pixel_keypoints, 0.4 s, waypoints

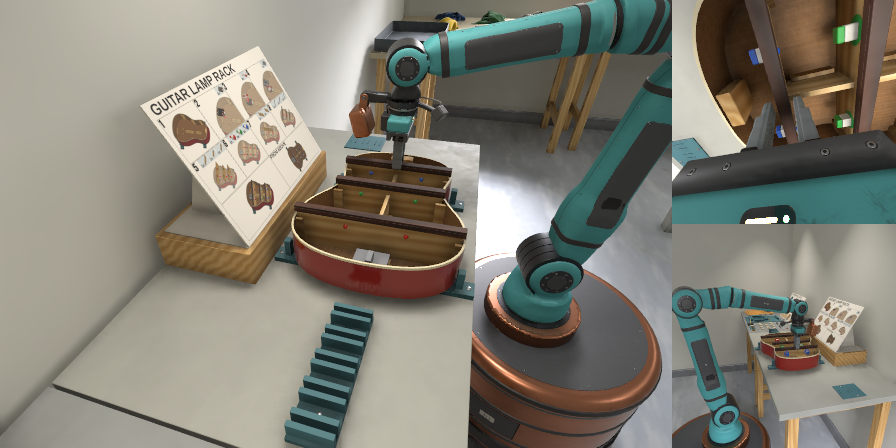R 149 -152 937, 2 80 60, -30 57 -76, 25. Camera 549, -2 -80 -60

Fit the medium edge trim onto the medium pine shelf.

R572278388568355406564370388
